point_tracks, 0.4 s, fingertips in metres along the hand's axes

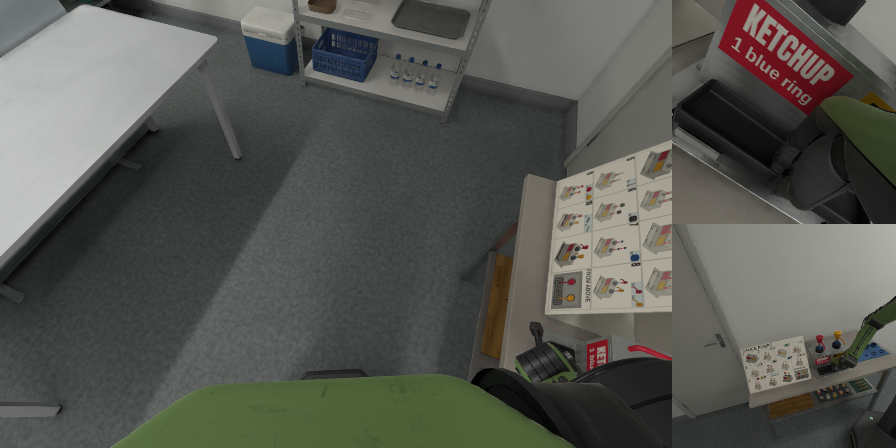R 459 368 703, 1 53 85, 93 30 -19, 0, tips 15 40 124, 23 52 125, 6 52 125, -10 43 56. Base. Camera 815, 0 -50 -87
0: (580.5, 386.5, 0.601)
1: (540.4, 389.9, 0.704)
2: (550.1, 393.5, 0.701)
3 thumb: (0.015, 0.040, 0.124)
4 index: (0.023, 0.052, 0.125)
5 middle: (0.006, 0.052, 0.125)
6 ring: (-0.010, 0.043, 0.056)
base: (0.000, 0.000, 0.000)

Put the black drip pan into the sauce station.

0: (579.8, 387.1, 0.601)
1: (539.4, 390.4, 0.705)
2: (549.0, 394.0, 0.701)
3 thumb: (0.018, 0.077, 0.102)
4 index: (0.018, 0.030, 0.113)
5 middle: (0.004, 0.033, 0.112)
